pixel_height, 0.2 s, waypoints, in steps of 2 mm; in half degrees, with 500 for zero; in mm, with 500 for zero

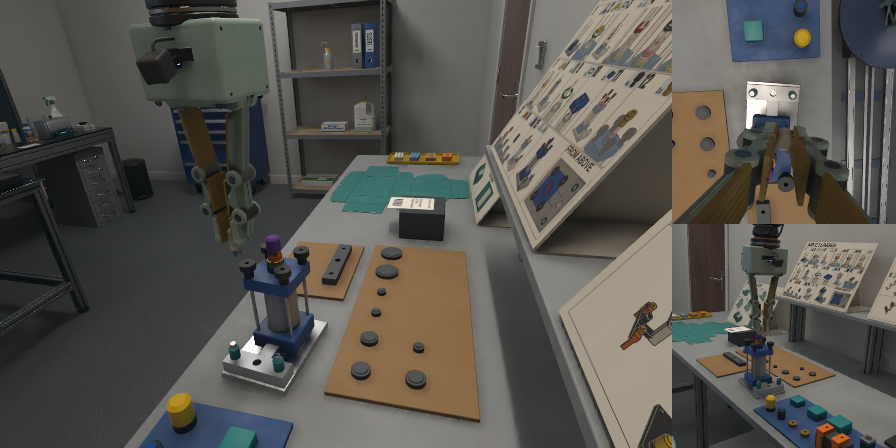R -149 205 461, -1 100 2, -90 -2 43, 17. Camera 1248, -2 42 91, 100 5 0

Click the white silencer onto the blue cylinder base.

R239267495497497499492
